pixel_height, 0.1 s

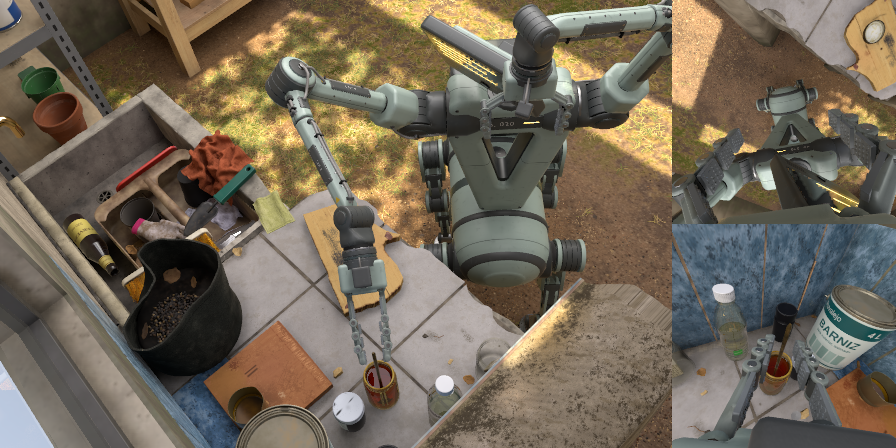R -93 1127 484, 8 47 -88, -100 0 -9, 30. L 209 978 838, 0 100 0, -100 0 5, 116. Camera 1303, -12 82 56, 99 14 0

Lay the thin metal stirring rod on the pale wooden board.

R373351177500500500470 L521132325
